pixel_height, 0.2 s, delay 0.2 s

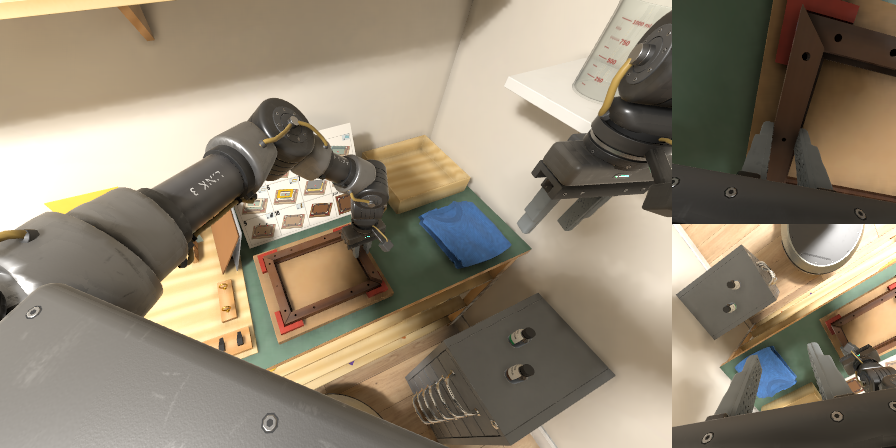R 296 306 243, 0 100 0, -100 0 -8, 50. L 74 705 448, 0 100 0, -92 0 -40, 24. Base. Head 20 52. Camera 767, 0 79 62, 100 0 0

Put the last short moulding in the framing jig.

L359252054500500500477 B500500500 E500500
